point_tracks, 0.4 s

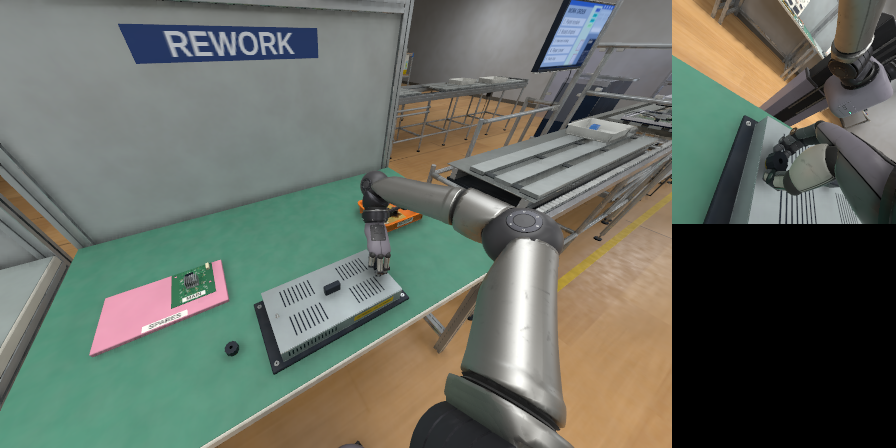R 108 106 569, 0 78 63, 3 63 -78, 22, tips 13 22 105, 20 57 105, 5 56 105, -9 34 55. Base. Camera 1307, 0 -77 -63
0: (384.1, 228.8, 0.493)
1: (376.1, 258.5, 0.585)
2: (379.0, 271.2, 0.553)
3: (0.013, 0.022, 0.105)
4: (0.020, 0.057, 0.105)
5: (0.005, 0.056, 0.105)
6: (-0.009, 0.034, 0.055)
base: (0.000, 0.000, 0.000)

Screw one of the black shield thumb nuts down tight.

0: (384.3, 228.9, 0.494)
1: (379.1, 261.6, 0.578)
2: (376.2, 268.0, 0.562)
3: (0.014, 0.037, 0.100)
4: (0.019, 0.051, 0.104)
5: (0.005, 0.050, 0.103)
6: (-0.009, 0.034, 0.053)
